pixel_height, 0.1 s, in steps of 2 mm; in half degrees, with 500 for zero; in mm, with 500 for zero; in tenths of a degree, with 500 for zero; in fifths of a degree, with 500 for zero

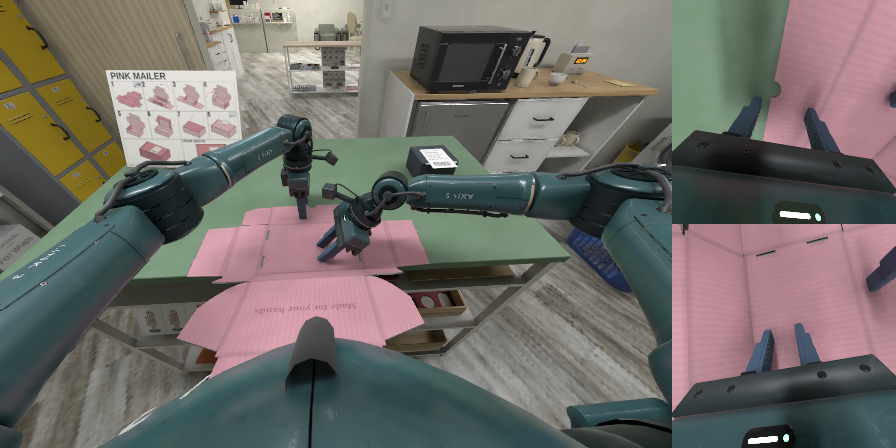R -30 410 321, -62 78 -6, -10 0 100, 30. L -92 414 477, 0 100 -7, 7 -7 -100, 61. Base. Head -4 45. Camera 1288, 0 71 70, 100 0 0

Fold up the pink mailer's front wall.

R322252433500500498499 L303210435498500500499 B500500500
